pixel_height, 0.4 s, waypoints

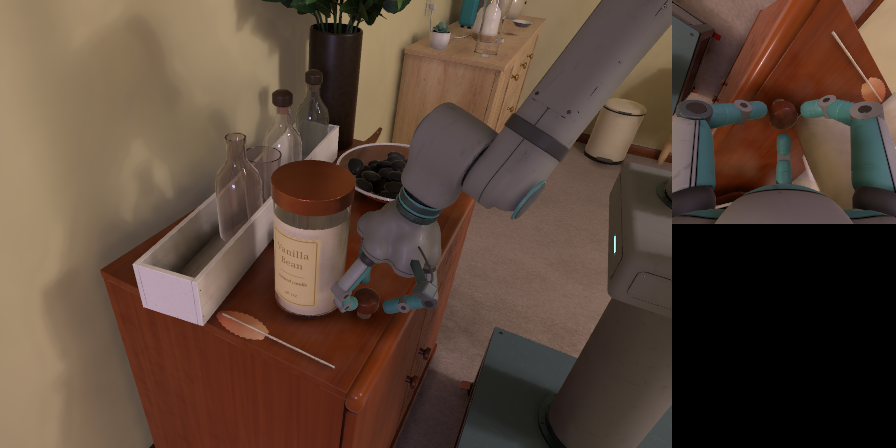R 79 483 510, -25 96 9, -91 -27 33, 52, tips 0 -36 167, 31 18 168, -31 18 168. Camera 522, 4 56 82, 100 -6 0

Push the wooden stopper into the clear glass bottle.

R362303022500500500506t500498501i503501501m497502501
